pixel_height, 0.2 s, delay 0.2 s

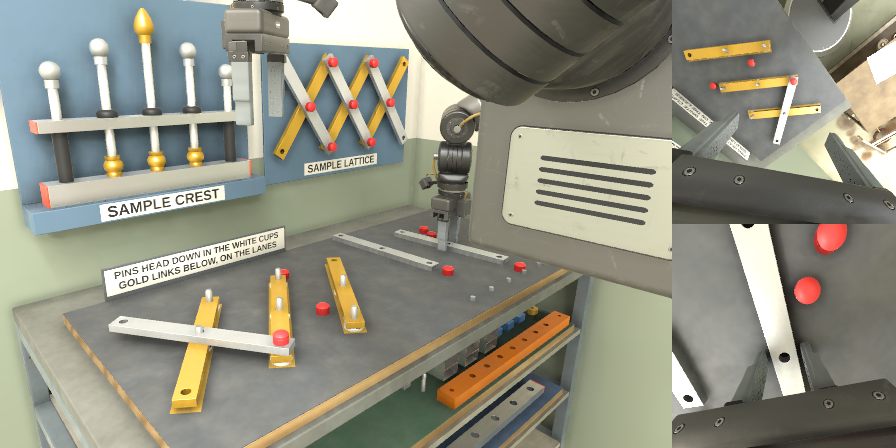R 275 399 1131, 0 100 0, 65 0 76, 42. L -98 56 673, 0 100 0, -20 0 -98, 110. Camera 433, 0 30 95, 100 -1 0

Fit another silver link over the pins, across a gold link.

R447242034500500500460 L261110377
